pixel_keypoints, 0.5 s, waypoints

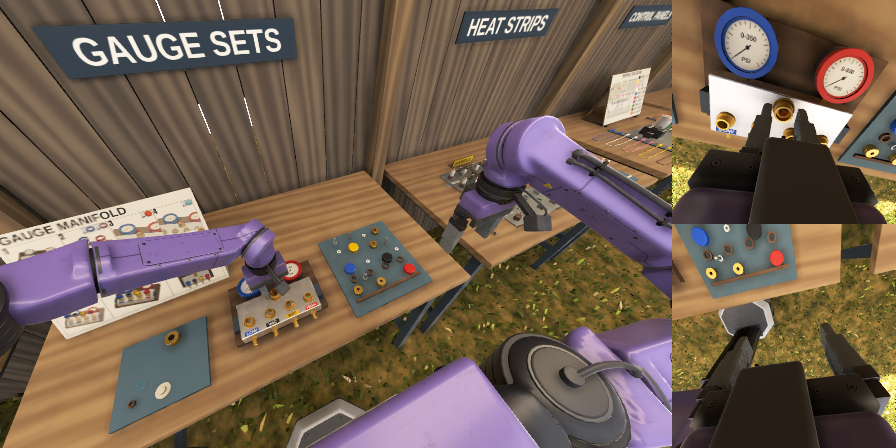R 281 30 487, 0 69 72, 92 -29 28, 94. L -172 181 616, 0 69 72, 86 -37 36, 32. Base. Camera 644, 0 -70 -72

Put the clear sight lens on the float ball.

L419562472 B500500500
